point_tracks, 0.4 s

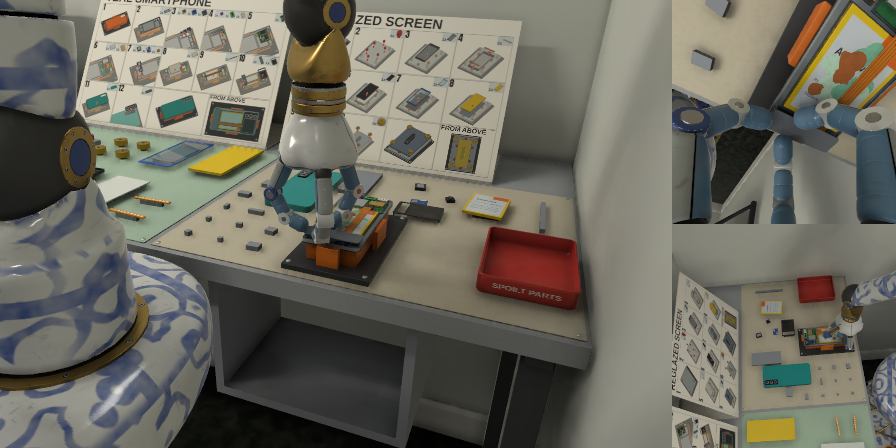R -22 10 643, -2 91 42, 94 16 -30, 22, tips 0 -20 133, 17 9 134, -16 8 134. Base. Camera 324, 3 -91 -42
0: (317.5, 135.3, 0.592)
1: (300.8, 228.7, 0.649)
2: (332.8, 234.6, 0.636)
3: (0.000, -0.020, 0.133)
4: (0.017, 0.009, 0.134)
5: (-0.016, 0.008, 0.134)
base: (0.000, 0.000, 0.000)

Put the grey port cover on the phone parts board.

0: (317.5, 133.7, 0.592)
1: (301.6, 227.6, 0.648)
2: (331.5, 233.1, 0.636)
3: (0.000, -0.020, 0.132)
4: (0.014, 0.008, 0.133)
5: (-0.014, 0.008, 0.132)
